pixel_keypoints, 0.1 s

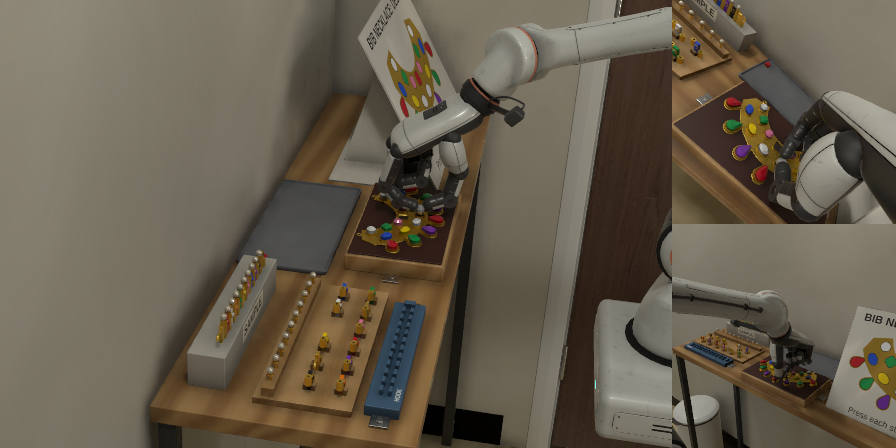R 132 -21 1779, -4 89 46, -100 -4 0, 0, tips 24 51 154, 26 79 157, 9 63 94, -14 59 84, -31 58 76. Base. Camera 1685, 4 -89 -46

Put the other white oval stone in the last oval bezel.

R587376502587480502575479502t500502499i500498499m500500500r500500500l501500500 B500500500
